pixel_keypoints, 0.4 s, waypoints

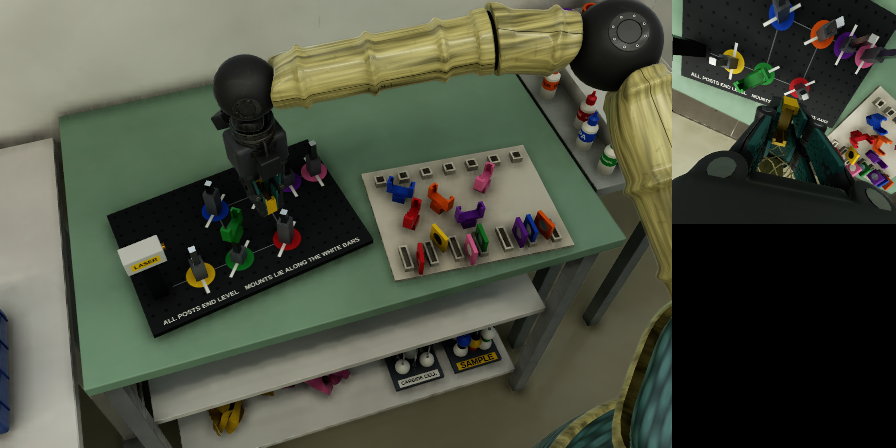R -115 -47 1088, 2 58 81, 85 -43 29, 17. Camera 1849, -1 -58 -81

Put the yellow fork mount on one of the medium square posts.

R331422486337500489356489486
